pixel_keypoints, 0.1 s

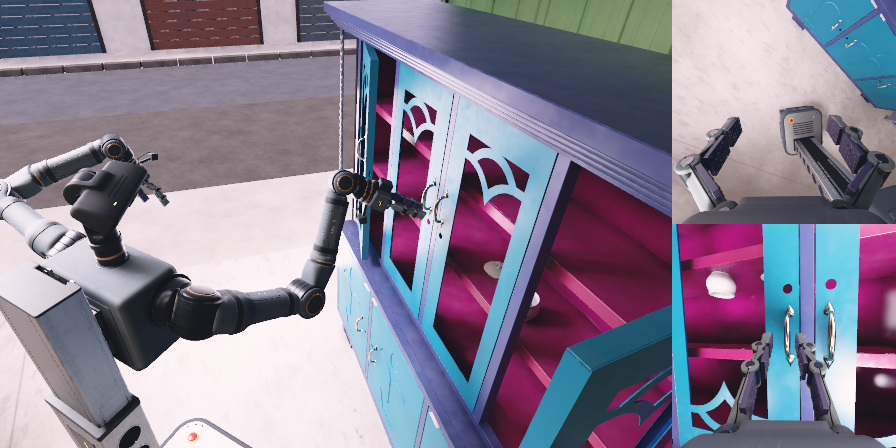R 226 -40 1144, 92 31 26, -3 -59 81, 30. L -609 -72 1398, 30 71 63, 82 14 -55, 106. Camera 1835, 0 -83 -56

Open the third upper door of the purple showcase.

R540452510581478503579465504 L300425500332470500311464500
